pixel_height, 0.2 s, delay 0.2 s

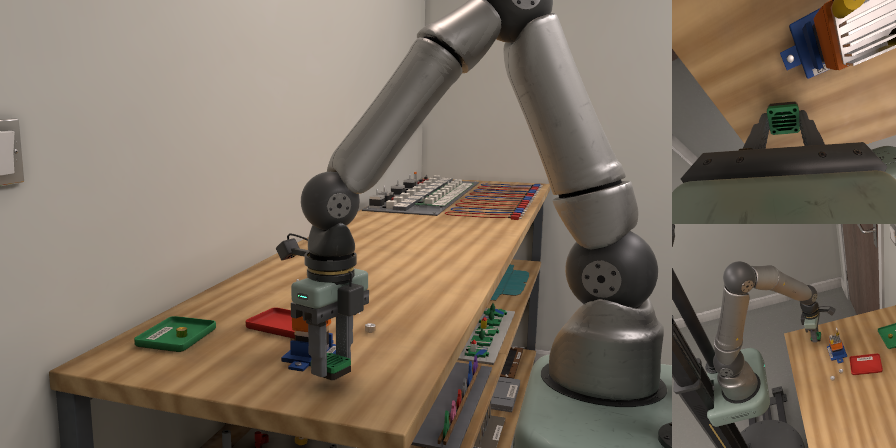R -7 377 914, 0 100 0, 64 -1 77, 41. Camera 414, 0 20 98, 100 0 0

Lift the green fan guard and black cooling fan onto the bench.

R331374017500503500490
